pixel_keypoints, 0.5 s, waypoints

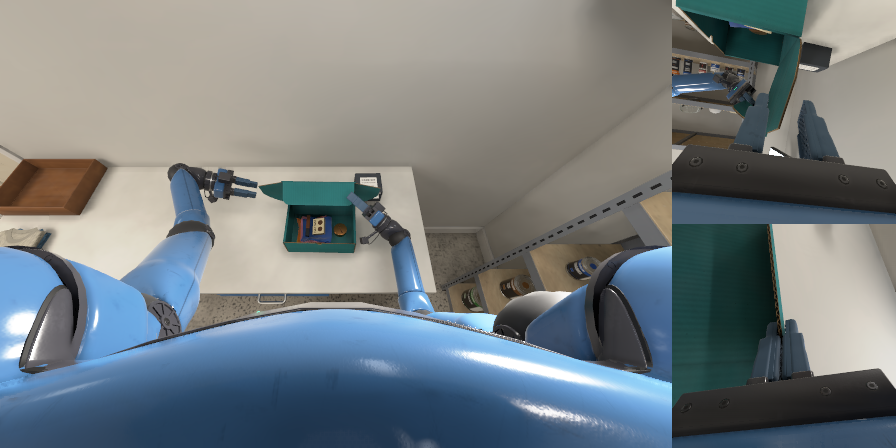R 53 -93 768, -76 -64 -8, -2 15 -99, 6. L -304 -126 823, 90 15 40, -6 -89 45, 34. Base. Head 0 63. Camera 897, 0 -45 -89

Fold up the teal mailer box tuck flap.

R541492457514460500515454463 L381437500418441497416455503 B500500500
